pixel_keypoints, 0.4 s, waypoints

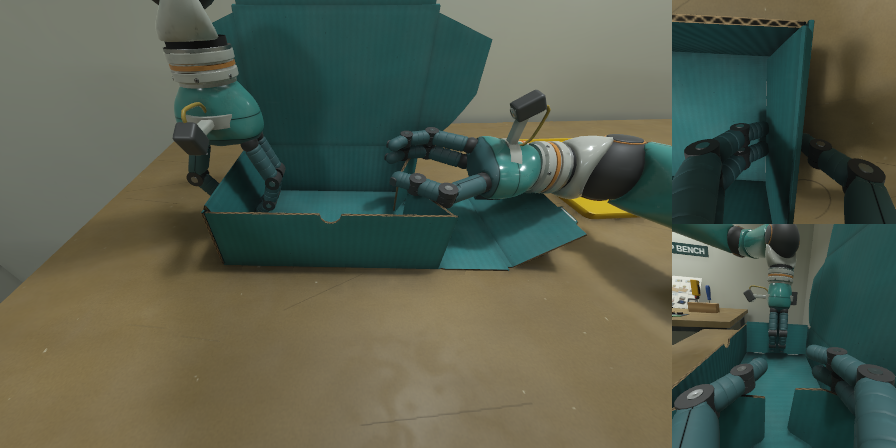R 79 -70 314, -100 -3 8, 7 -73 68, 42, tips 0 -25 143, 12 30 146, -12 36 146. L -123 -29 349, 2 77 64, -100 0 3, 26, tips 0 21 144, 12 -22 146, -12 -22 146. Base. Head 0 40. Camera 235, 0 -77 -64

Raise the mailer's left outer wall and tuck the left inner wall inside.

R661435524566464496559407542t500485501i500509501m500503502 L367338522397472515416470512t500496499i500504499m500506499 B500500500
